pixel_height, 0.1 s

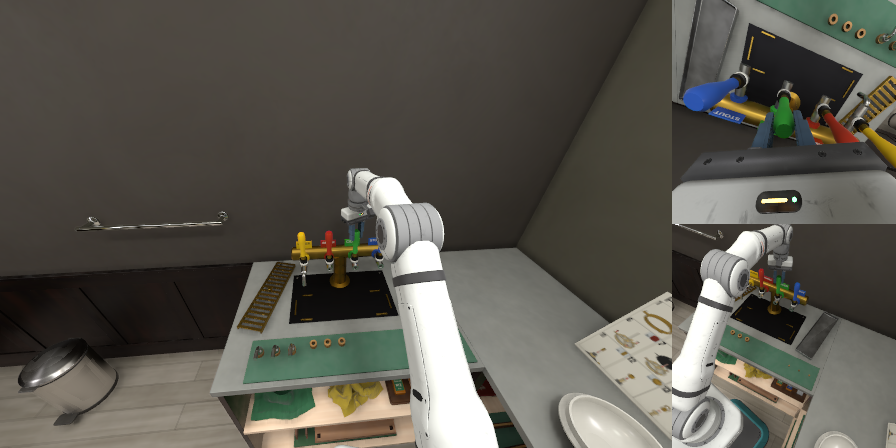R 76 486 694, 0 100 0, -86 0 -51, 26. Base. Camera 806, 0 53 85, 100 0 0

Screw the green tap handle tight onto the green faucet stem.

R355235321500500500515 B500500500
